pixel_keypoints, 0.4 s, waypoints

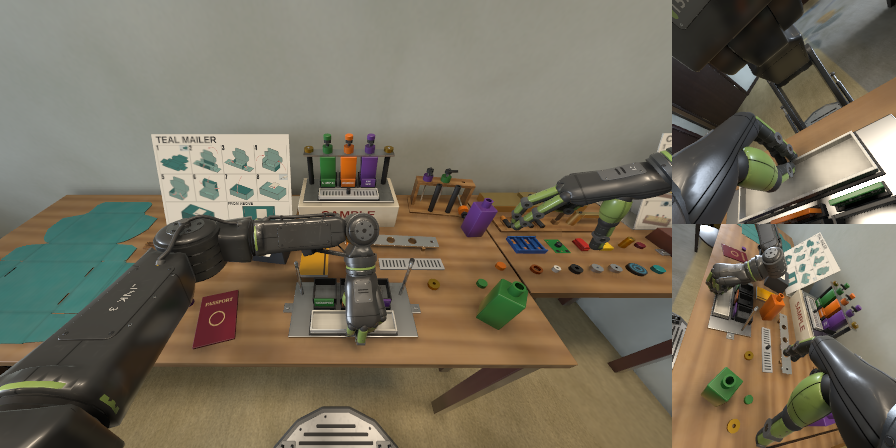R 398 15 406, 0 73 68, -88 -32 34, 96, tips 15 -12 123, 23 106 124, 6 106 125, -10 40 66, -21 39 60. L 38 228 486, -1 77 63, -8 -63 77, 0, tips 15 -39 124, 24 -51 126, 6 -53 124, -10 -43 56, -22 -42 51. Base. Head 0 43. Camera 530, 0 -73 -68

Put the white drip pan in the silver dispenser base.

R772424500t500500500i499500500m499500500r500500500l500500501 L520610503t502484494i498508496m499506497r500501501l500500500 B500500500 E500500
